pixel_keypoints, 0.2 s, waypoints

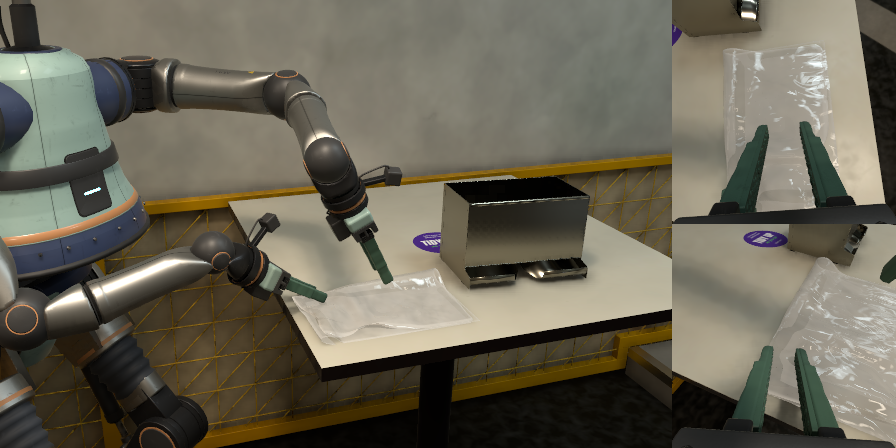R -39 122 1260, 67 34 66, 59 29 -75, 24. L 74 74 1176, 38 74 55, 32 45 -83, 34. Camera 1322, 1 -94 -35

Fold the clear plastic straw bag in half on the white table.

R428573501469596502484612499 L522469533559560523546541524
